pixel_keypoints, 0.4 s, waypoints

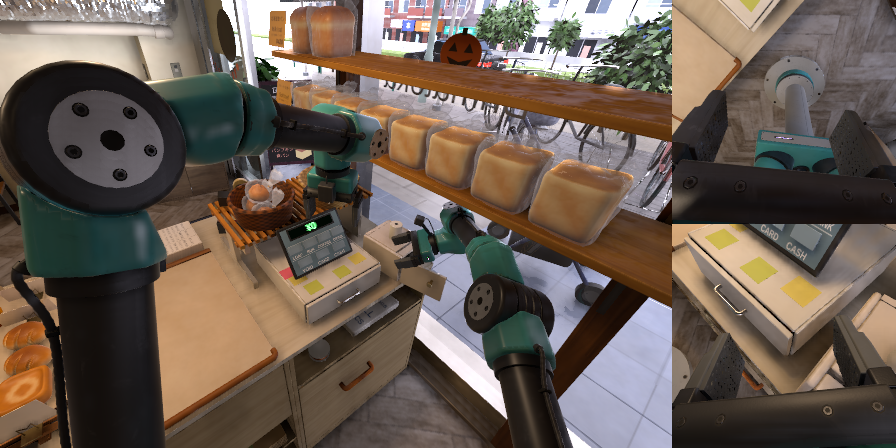R 196 88 954, -91 26 33, 4 -74 67, 82. L -7 -22 669, 0 82 58, 95 18 -25, 94. Camera 1518, 0 -82 -58

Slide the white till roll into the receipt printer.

R609524518566533542576503536 L496409500
